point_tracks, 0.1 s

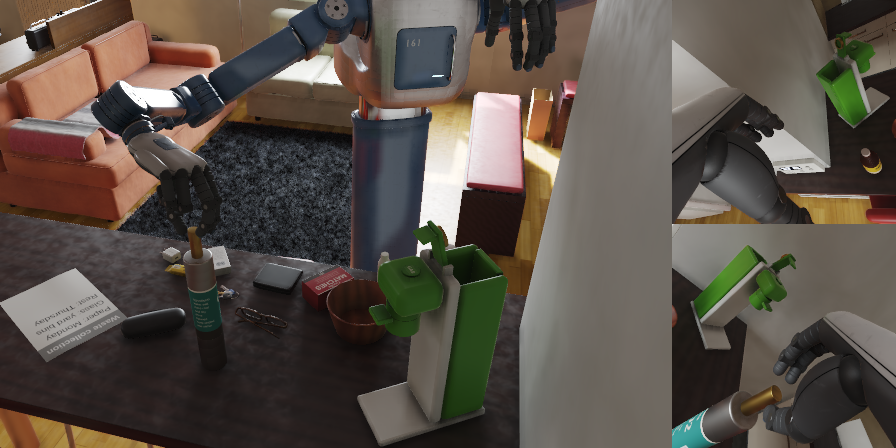R -284 3 1166, 12 97 21, 84 1 -54, 44, tips 22 34 177, 34 100 178, 8 99 178, -14 57 94, -30 55 85. L 374 -384 1299, 0 83 56, -19 -55 82, 136, tips 21 16 175, 30 -149 177, 6 -149 178, -18 -150 173, -40 -147 146. Camera 1033, 0 -83 -55
0: (181.1, 164.6, 1.141)
1: (180.5, 224.3, 1.183)
2: (203.3, 224.8, 1.149)
3: (0.022, 0.034, 0.177)
4: (0.034, 0.100, 0.178)
5: (0.008, 0.099, 0.178)
6: (-0.014, 0.057, 0.094)
7: (-0.030, 0.055, 0.085)
10: (513.2, -7.8, 1.232)
11: (489.6, 38.9, 1.363)
12: (520.0, 60.5, 1.235)
13: (0.021, 0.016, 0.175)
14: (0.030, -0.149, 0.177)
15: (0.006, -0.149, 0.178)
16: (-0.018, -0.150, 0.173)
17: (-0.040, -0.147, 0.146)

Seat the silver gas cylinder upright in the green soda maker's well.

0: (182.3, 171.6, 1.150)
1: (182.7, 230.7, 1.191)
2: (203.1, 231.2, 1.160)
3: (0.022, 0.040, 0.176)
4: (0.034, 0.096, 0.178)
5: (0.008, 0.094, 0.177)
6: (-0.014, 0.058, 0.092)
7: (-0.030, 0.055, 0.083)
10: (513.1, -8.0, 1.233)
11: (489.5, 38.8, 1.363)
12: (519.9, 60.2, 1.236)
